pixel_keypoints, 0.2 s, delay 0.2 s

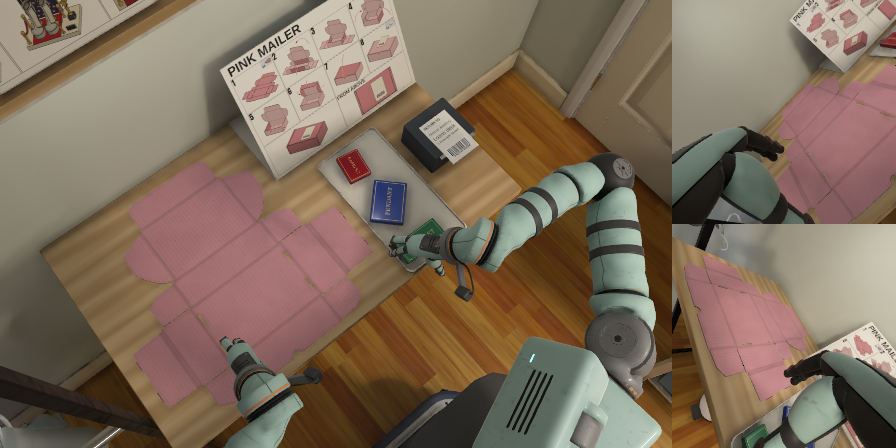R 154 71 1251, 0 37 93, -90 -40 16, 81, tips 13 -10 103, 18 89 104, 3 90 105. L -143 239 1106, 0 37 93, 64 71 -29, 81, tips 13 10 103, 18 -89 104, 3 -90 105. Base. Camera 2222, 0 -37 -93

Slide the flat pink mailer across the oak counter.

R587522500t500500500i500500500m500500500 L405690500430739502400682498i496500500m501549471 B500500500
